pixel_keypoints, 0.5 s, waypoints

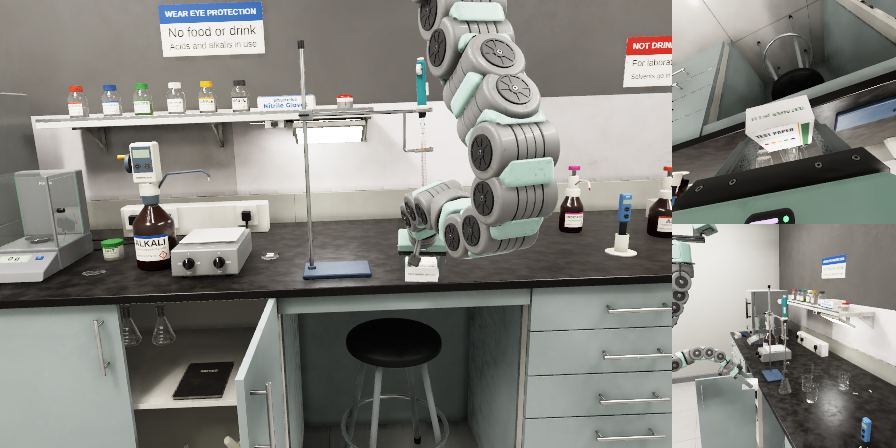R 219 108 1272, 13 54 83, -99 -1 16, 82. Base. Camera 1319, -4 -98 -22

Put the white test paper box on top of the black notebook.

R585526500602562500565561499 B495658504
